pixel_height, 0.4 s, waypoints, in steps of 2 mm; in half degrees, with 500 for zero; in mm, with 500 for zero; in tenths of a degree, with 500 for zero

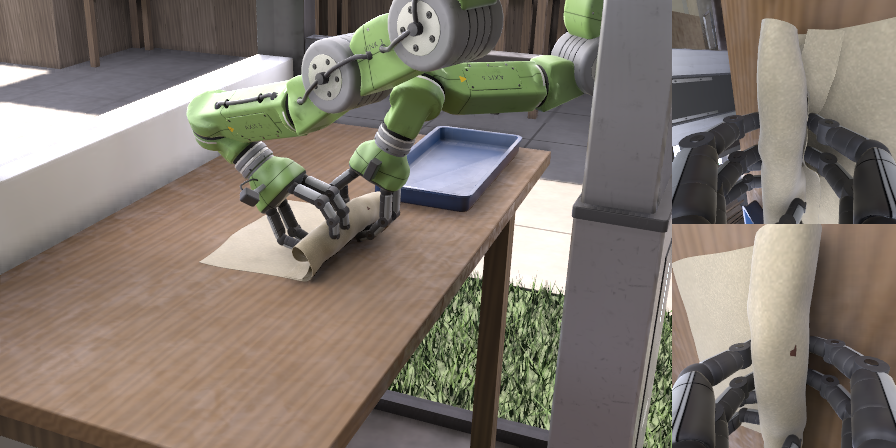R 29 559 1341, -39 91 13, 82 41 -40, 37, tips 18 -26 147, 18 27 147, -18 26 147, -18 -27 147. L -13 551 1262, 69 67 -28, -60 74 29, 36, tips 19 26 147, 18 -26 146, -18 -27 147, -18 25 146. Base. Camera 1406, 0 39 92, 100 0 0

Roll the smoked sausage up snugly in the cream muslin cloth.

R354222423500500499484t500516495i500479493m500478493r500524492 L327234429501500501486t500498498i500504499m500505498r500497498 B500500500
